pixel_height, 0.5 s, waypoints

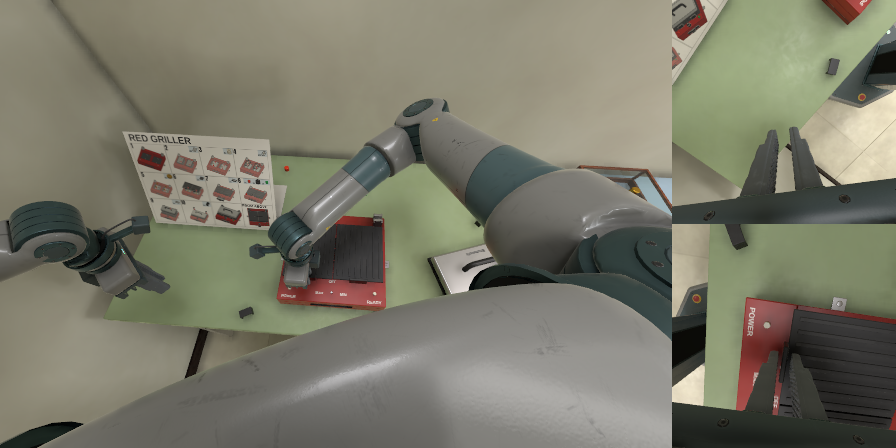R -81 697 221, 0 100 1, 8 -1 100, 17. L -404 587 170, 0 100 0, 69 0 -72, 17. Base. Camera 780, 0 87 49, 100 0 0

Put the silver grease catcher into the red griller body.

R309269110500507501503 L159283193 B500500500
